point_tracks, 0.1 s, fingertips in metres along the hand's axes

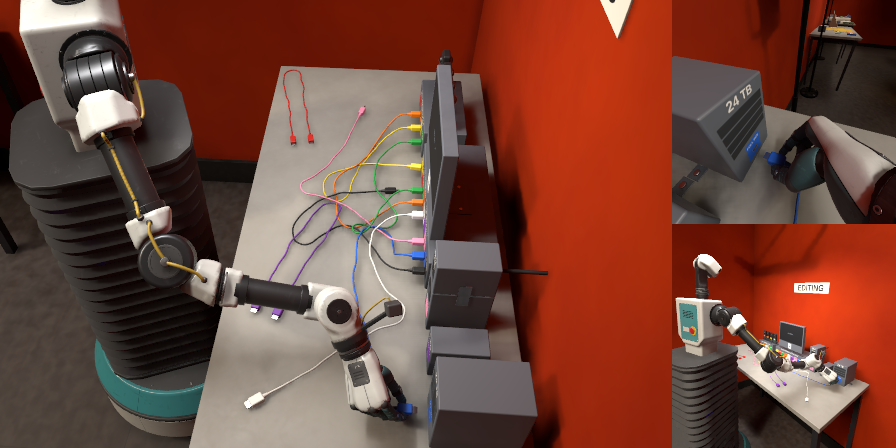R 117 333 1126, 56 58 59, -4 73 -68, 6, tips 17 31 124, 15 61 125, 7 44 64, -10 43 56, -22 41 51. Base. Camera 1089, 0 -68 -73
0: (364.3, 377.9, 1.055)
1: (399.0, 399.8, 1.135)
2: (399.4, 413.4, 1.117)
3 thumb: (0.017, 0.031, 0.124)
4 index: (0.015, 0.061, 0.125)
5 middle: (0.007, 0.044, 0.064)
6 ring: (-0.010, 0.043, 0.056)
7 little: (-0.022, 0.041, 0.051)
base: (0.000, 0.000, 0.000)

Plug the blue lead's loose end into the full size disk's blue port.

0: (367.6, 377.8, 1.056)
1: (402.2, 401.5, 1.133)
2: (402.5, 411.8, 1.120)
3 thumb: (0.017, 0.038, 0.122)
4 index: (0.017, 0.053, 0.122)
7 little: (-0.021, 0.042, 0.051)
